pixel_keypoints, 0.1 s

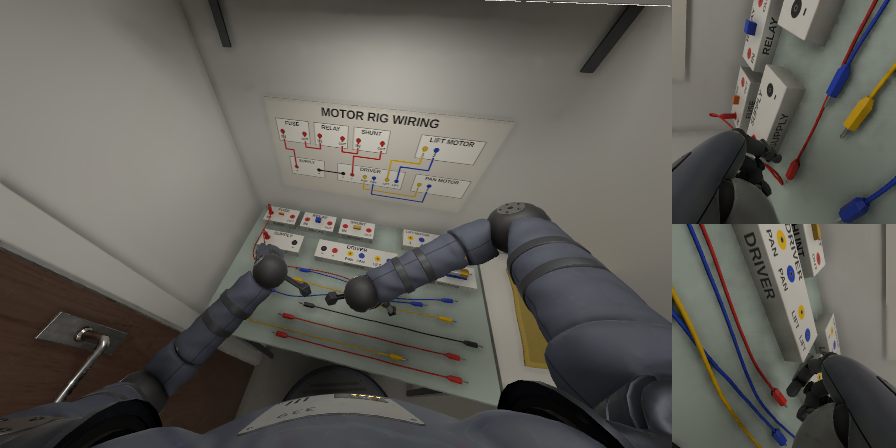R 167 211 643, 55 68 49, 19 -67 72, 36, tips 16 11 115, 15 81 114, 7 44 74, -10 41 66, -21 39 59. L -222 140 689, -59 50 64, -22 66 -72, 62, tips 15 6 124, 15 -100 125, 6 -43 74, -10 -40 66, -21 -39 59. Base. Camera 676, 0 -62 -78

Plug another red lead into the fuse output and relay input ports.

R538574502558617513557596497t501511491i501490493m500500500r500500500l501500499 Lt500500500i500500500m500500500r500500500l501500499 B500500500
